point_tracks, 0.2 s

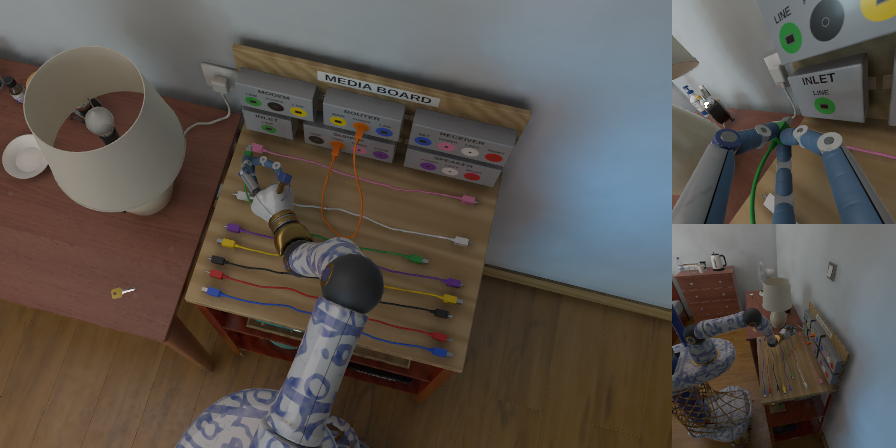R -176 -131 1517, -44 -79 43, 59 11 80, 5, tips 0 -15 146, 3 2 141, -12 7 146. Base. Camera 2248, 0 -33 -94
0: (274.4, 205.7, 1.466)
1: (247.7, 160.2, 1.507)
2: (255.8, 162.3, 1.527)
3: (0.000, -0.015, 0.146)
4: (0.003, 0.002, 0.141)
5: (-0.012, 0.007, 0.146)
base: (0.000, 0.000, 0.000)

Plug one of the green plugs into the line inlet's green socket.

0: (277.3, 207.9, 1.492)
1: (257.3, 159.0, 1.529)
2: (262.6, 161.6, 1.546)
3: (-0.001, -0.002, 0.140)
4: (0.000, 0.000, 0.139)
5: (0.001, -0.008, 0.136)
